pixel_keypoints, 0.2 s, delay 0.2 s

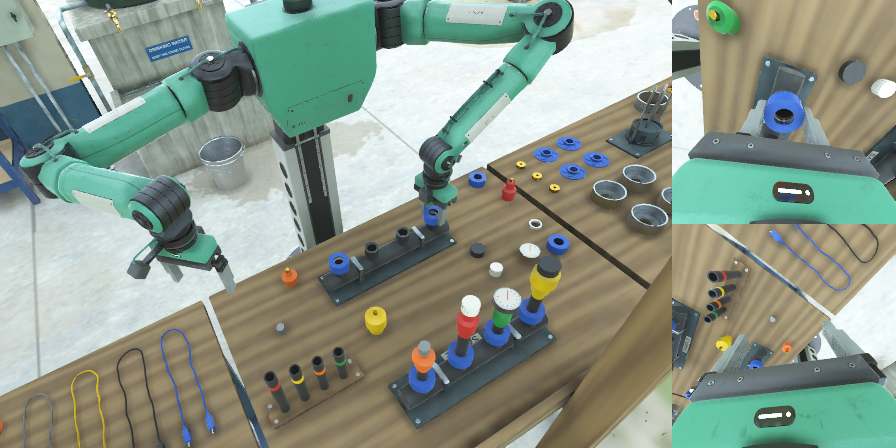R -260 110 852, 11 69 72, -95 -14 28, 110. L 269 -26 1208, 10 69 72, 59 54 -60, 52. Base. Camera 983, -11 -68 -72

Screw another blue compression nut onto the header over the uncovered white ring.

R345522500396591500339574500 L598436500606497497584473502 B500500500
